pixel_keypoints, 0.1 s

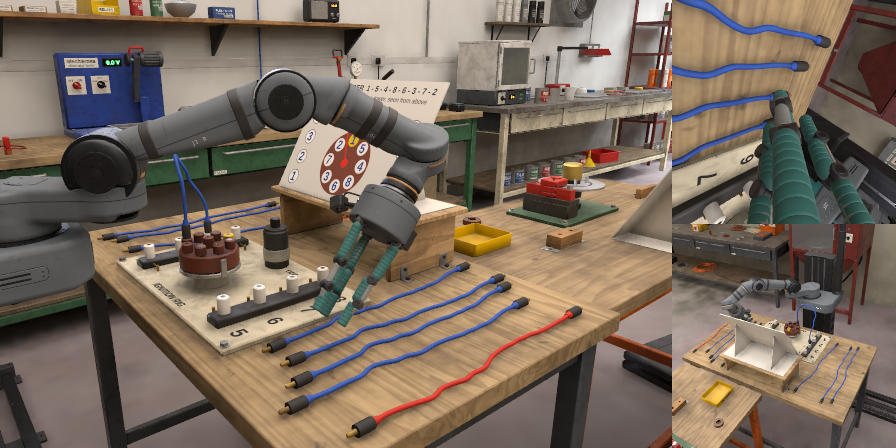R -7 130 850, -50 85 -17, 23 -6 -97, 36. Base. Camera 446, -1 -96 -29

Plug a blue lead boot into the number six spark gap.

R523548502477644498485649498
